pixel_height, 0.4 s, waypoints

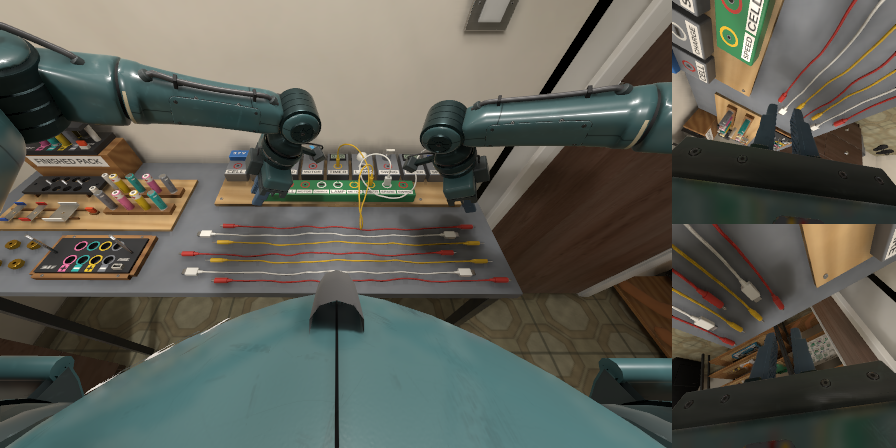R 286 371 351, 57 82 2, 22 -18 96, 19. L -167 361 362, -53 85 5, 22 20 -95, 19. Base. Head 0 52. Camera 470, 0 79 62, 100 0 0

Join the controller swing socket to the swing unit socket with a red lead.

R454214053477478478500 L240213053475527528500 B500500500
